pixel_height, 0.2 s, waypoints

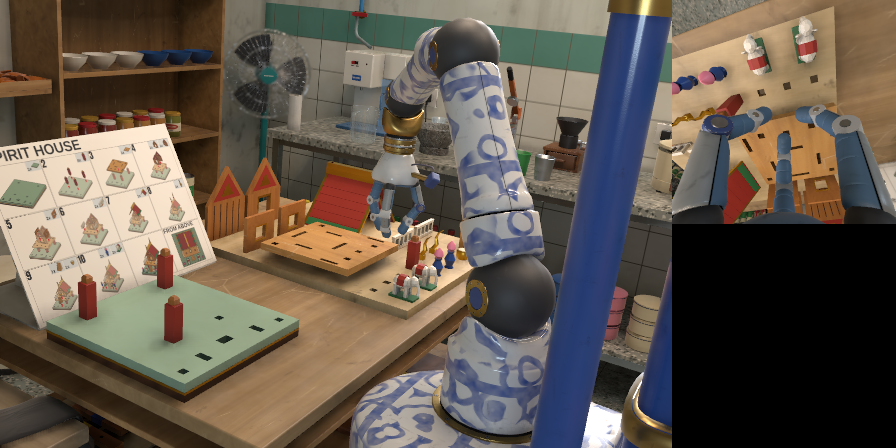R 138 428 1346, -1 100 0, -98 -1 -21, 32, tips 0 -24 146, 21 12 146, -21 12 146. Base. Camera 555, 2 30 95, 100 -8 0

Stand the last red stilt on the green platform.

R414227107501497500499t500501500i499500500m501500500
